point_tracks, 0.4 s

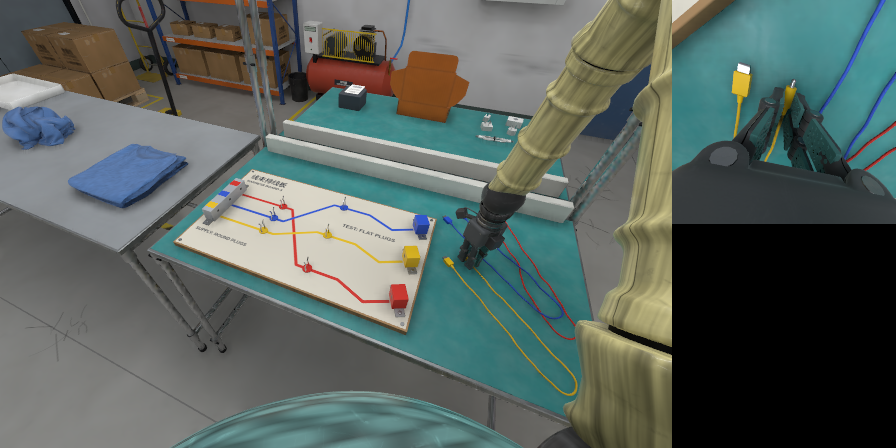R 379 97 833, 0 70 72, 92 -27 27, 11. Camera 661, 0 -70 -71
0: (484.1, 228.3, 0.747)
1: (464.2, 258.9, 0.829)
2: (472.9, 255.6, 0.838)

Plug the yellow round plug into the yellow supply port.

0: (485.5, 226.0, 0.742)
1: (466.8, 256.4, 0.825)
2: (472.5, 254.3, 0.830)
